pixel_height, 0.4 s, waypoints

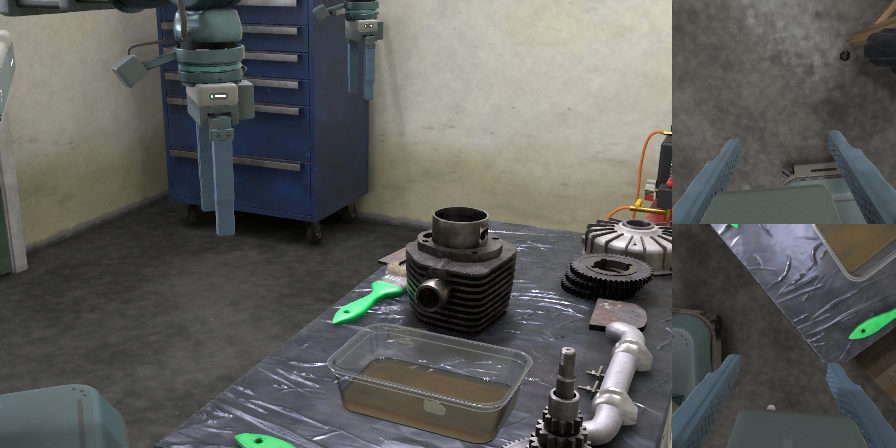R -127 257 850, 0 100 0, 31 0 -95, 80. L 48 257 1671, 0 100 0, 31 0 -95, 80. Camera 455, 0 31 95, 100 1 0

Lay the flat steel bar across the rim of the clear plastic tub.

R229205197500497500484 L360089198
